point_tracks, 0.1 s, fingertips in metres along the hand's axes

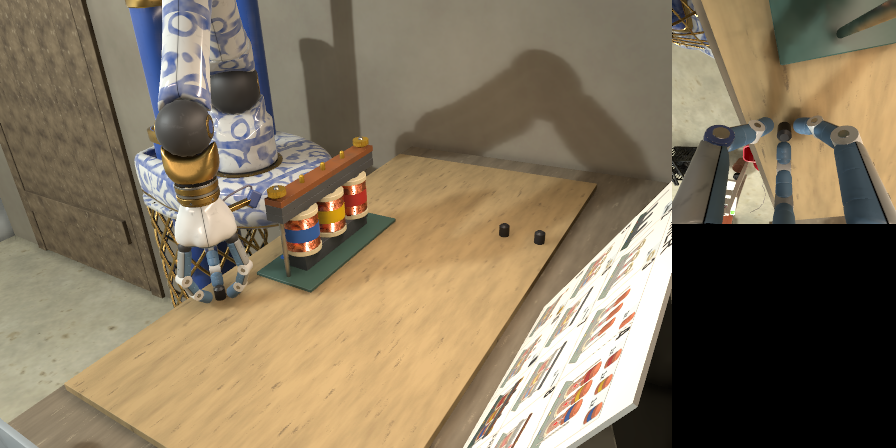R -178 97 865, 8 89 46, 26 42 -87, 27, tips 0 -22 146, 18 11 146, -18 10 146. Base. Camera 498, -9 -88 -46
0: (202.4, 216.2, 0.810)
1: (216.2, 278.8, 0.886)
2: (218.7, 295.0, 0.845)
3 thumb: (0.000, -0.022, 0.146)
4 index: (0.018, 0.011, 0.146)
5 middle: (-0.018, 0.010, 0.146)
base: (0.000, 0.000, 0.000)

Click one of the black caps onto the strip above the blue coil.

0: (202.6, 216.1, 0.810)
1: (216.2, 278.1, 0.888)
2: (219.0, 295.7, 0.843)
3 thumb: (0.000, -0.024, 0.147)
4 index: (0.020, 0.011, 0.146)
5 middle: (-0.021, 0.012, 0.147)
